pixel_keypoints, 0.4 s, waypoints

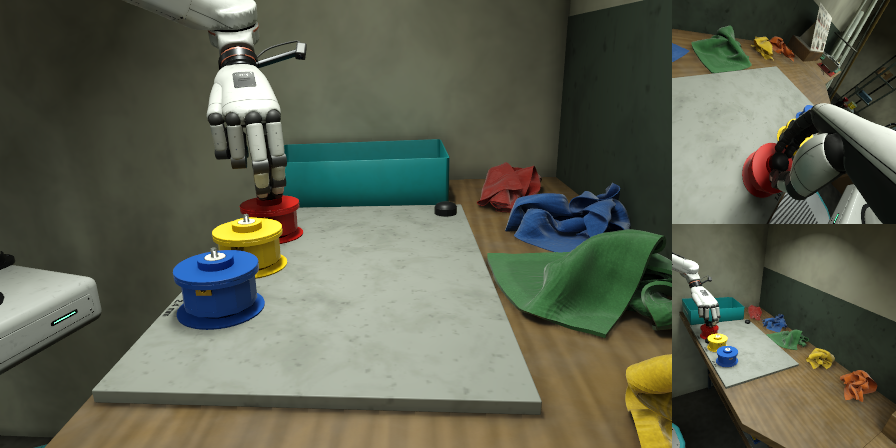R -111 -66 858, 7 95 31, 21 29 -94, 32, tips 21 38 176, 33 91 178, 9 91 178, -14 57 90, -30 57 81. Base. Camera 1095, -5 -95 -30

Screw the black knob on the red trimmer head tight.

R424329501439436489423444513t502515496i499495498m500492497r500501494l500502495 B500500500
